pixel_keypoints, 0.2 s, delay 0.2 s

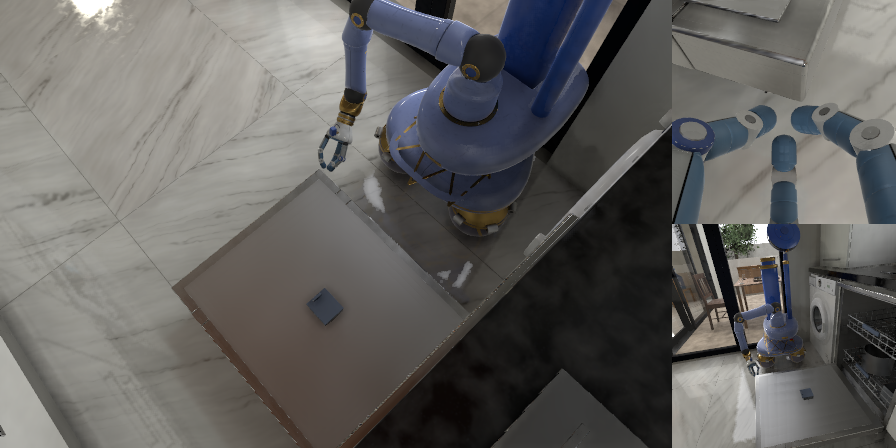R -25 -194 1674, -35 92 20, -63 -39 67, 13, tips 0 -15 147, 12 7 146, -13 7 146. Camera 1574, -5 -42 -91

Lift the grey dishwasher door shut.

R503384537495435529487431533t500500499i500500500m500500500
